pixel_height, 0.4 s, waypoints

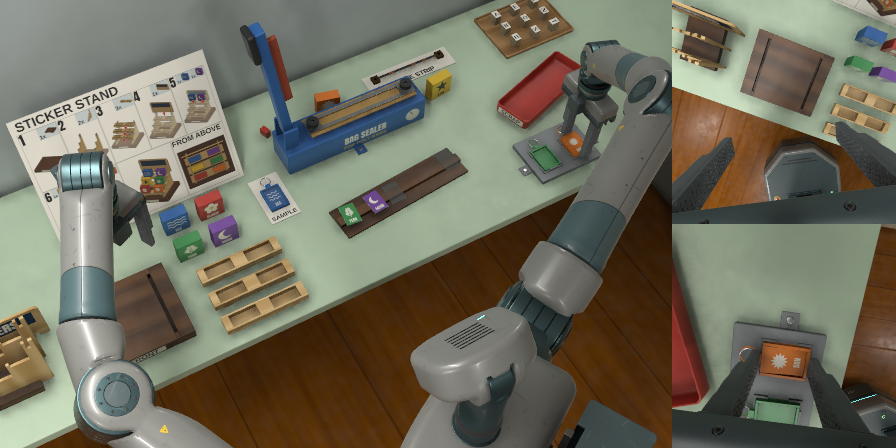R 521 1658 1325, 0 100 0, 47 0 -88, 60. L -380 1376 829, 0 100 0, 55 0 83, 128. Base. Camera 1692, -1 83 55, 100 1 0

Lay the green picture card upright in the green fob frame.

R576140034500500500505 L120266316 B500500500
